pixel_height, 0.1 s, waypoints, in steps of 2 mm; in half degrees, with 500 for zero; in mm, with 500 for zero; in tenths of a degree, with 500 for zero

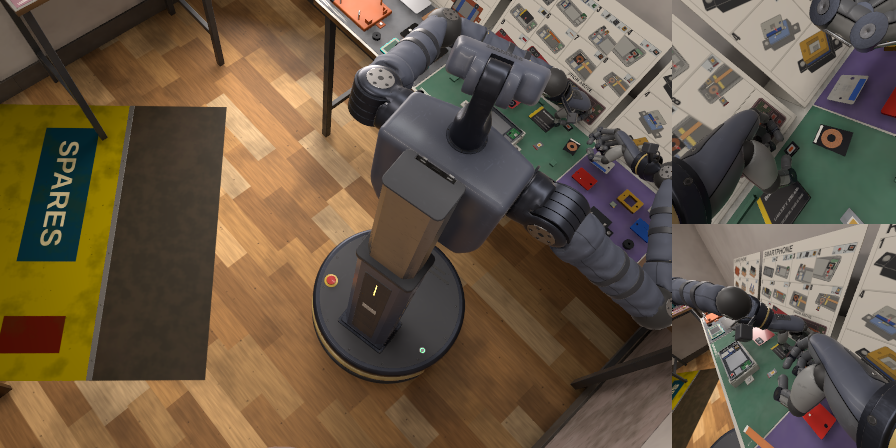R 689 1241 766, -75 63 21, 27 0 96, 2, tips 17 34 106, 18 60 108, 6 43 74, -10 40 66, -21 39 59. L 711 1347 910, 8 100 -3, -97 7 -25, 13, tips 17 -27 106, 18 -67 108, 6 -43 74, -10 -40 66, -22 -40 59. Base. Camera 2164, 3 92 40, 100 -4 0

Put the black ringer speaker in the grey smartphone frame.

R584146461499499500501t500499500i500500500m500500500r500500500l500500500 L567122409500500500499t500500500i500500500m500500500r500500500l500500500 B500500500
